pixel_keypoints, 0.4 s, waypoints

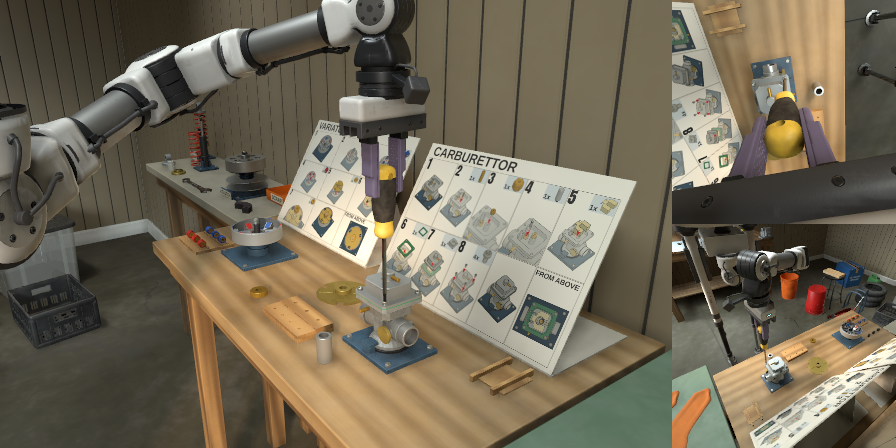R 66 -53 736, 4 95 32, -81 22 -54, 31. Base. Camera 462, -3 -95 -32

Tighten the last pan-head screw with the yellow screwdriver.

R547308499563443472532441526 B500500500
